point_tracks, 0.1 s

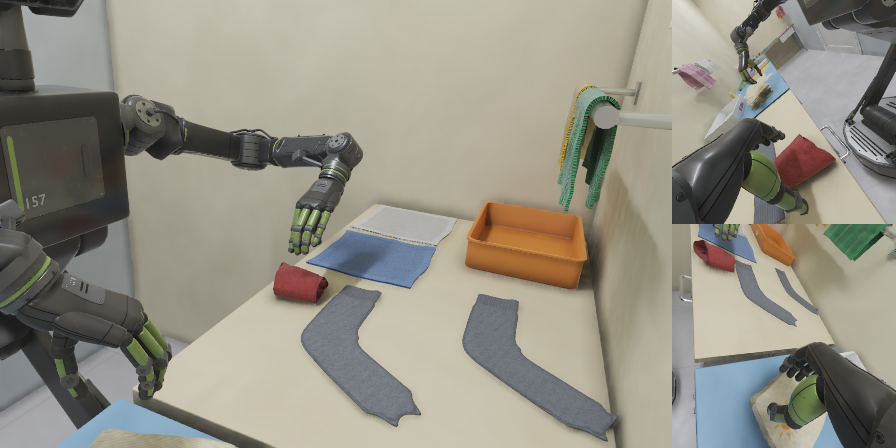R -240 170 520, -4 94 34, 93 -9 36, 48, tips 15 15 124, 21 78 126, 4 78 125, -13 79 121, -27 81 109. L -61 39 998, -13 98 17, 40 -10 91, 95, tips 15 9 124, 21 -99 126, 4 -103 125, -12 -103 122, -27 -99 105. Base. Camera 1293, 5 -94 -34
0: (98.7, 280.5, 0.479)
1: (76.8, 387.3, 0.507)
2: (146.2, 374.3, 0.532)
3: (0.015, 0.015, 0.124)
4: (0.021, 0.078, 0.126)
5: (0.004, 0.078, 0.125)
6: (-0.013, 0.079, 0.121)
7: (-0.027, 0.081, 0.109)
10: (312.4, 184.5, 0.978)
11: (317.4, 238.3, 1.050)
12: (292.1, 246.0, 0.946)
13: (0.015, 0.009, 0.124)
14: (0.021, -0.099, 0.126)
15: (0.004, -0.103, 0.125)
16: (-0.012, -0.103, 0.122)
17: (-0.027, -0.099, 0.105)
base: (0.000, 0.000, 0.000)

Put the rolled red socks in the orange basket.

0: (98.4, 280.5, 0.479)
1: (76.7, 387.3, 0.507)
2: (146.2, 374.2, 0.532)
4: (0.021, 0.078, 0.125)
5: (0.004, 0.079, 0.125)
7: (-0.028, 0.081, 0.109)
10: (310.2, 183.9, 0.966)
11: (317.4, 236.2, 1.045)
12: (291.4, 247.4, 0.941)
14: (0.021, -0.103, 0.125)
15: (0.004, -0.104, 0.125)
16: (-0.012, -0.104, 0.121)
17: (-0.028, -0.102, 0.103)
